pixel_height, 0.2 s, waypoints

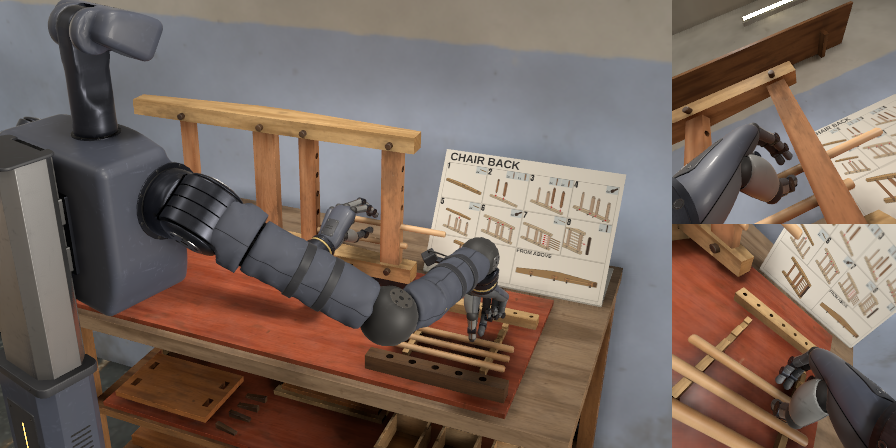R 272 951 1459, -7 99 -16, 40 17 90, 21, tips 15 29 124, 24 65 125, 6 65 126, -10 40 66, -21 39 60. L 67 829 1726, 65 33 68, -14 94 -31, 21, tips 15 -29 125, 23 -65 125, 7 -65 125, -10 -40 66, -22 -39 59. Base. Camera 1000, 0 43 90, 100 1 0

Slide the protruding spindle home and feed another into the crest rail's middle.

R474335038500500500499t500500500i500500500m500499500r500500500l500500500 L371222167500500500499t500500500i500500500m500501500r500500500l500500500 B500500500
